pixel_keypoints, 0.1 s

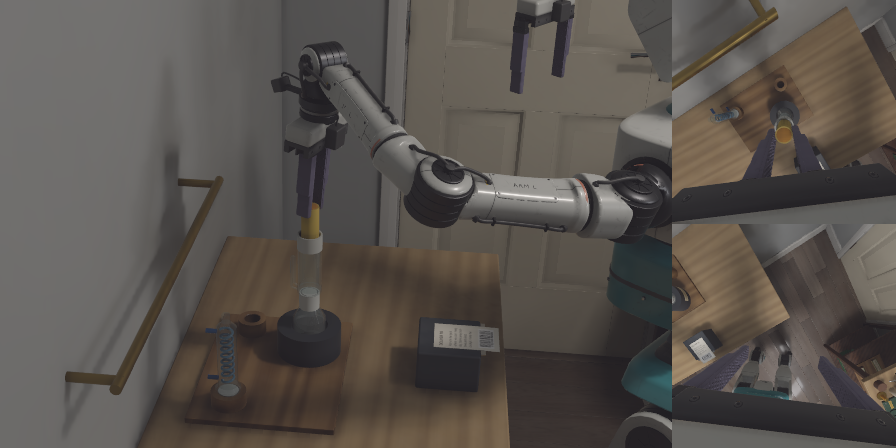R 392 -283 2051, -2 89 46, 70 -31 64, 128. L -44 -32 1798, -9 86 49, 49 -39 78, 30. Camera 1100, 2 -89 -46

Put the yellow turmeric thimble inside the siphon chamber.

R706192500677295500721269500 L479397506480482505467498507
